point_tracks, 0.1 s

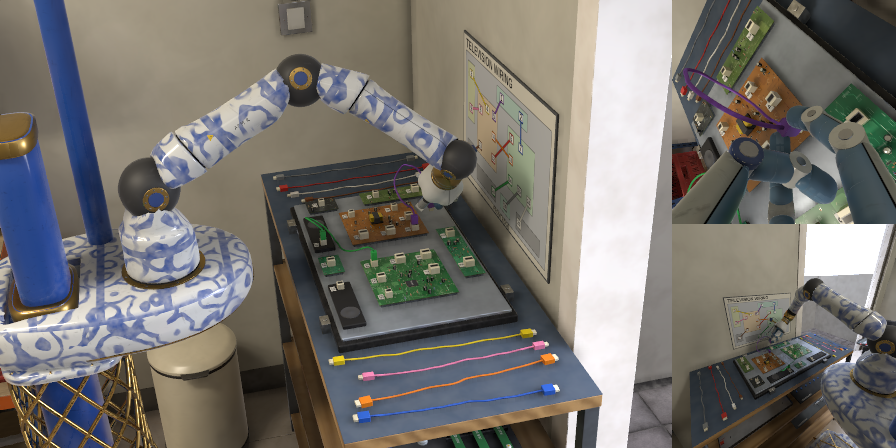R 201 -55 1981, -10 25 96, 31 93 -21, 21, tips 0 28 102, 13 4 150, -13 4 149. Base. Camera 1053, -6 -87 -49
0: (441.5, 179.9, 1.865)
1: (426.7, 188.0, 1.985)
2: (433.1, 205.7, 1.976)
3: (0.000, 0.028, 0.102)
4: (0.013, 0.004, 0.150)
5: (-0.013, 0.004, 0.149)
base: (0.000, 0.000, 0.000)

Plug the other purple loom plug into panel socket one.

0: (445.9, 191.3, 1.855)
1: (432.4, 200.7, 1.974)
2: (435.3, 212.5, 1.969)
4: (0.000, 0.002, 0.145)
5: (0.000, 0.001, 0.144)
